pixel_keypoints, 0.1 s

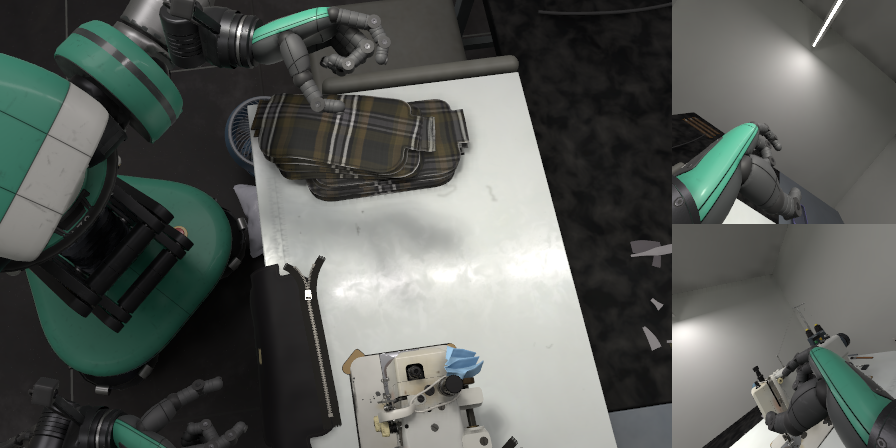R -138 228 793, 86 -43 29, 51 58 -64, 38, tips 15 9 124, 16 81 125, 6 44 74, -10 40 66, -21 39 59. L 30 -157 718, 69 72 -11, -72 69 4, 39, tips 15 -9 119, 15 -81 113, 6 -44 74, -10 -40 67, -21 -39 60. Camera 1076, 1 -31 -95

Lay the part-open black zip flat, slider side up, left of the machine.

R309861498387761506404796520t500511500i500488500m500500500r500500500l499500500 L465220501518359516549318516t501491487i502510494m500500500r500500500l500500500
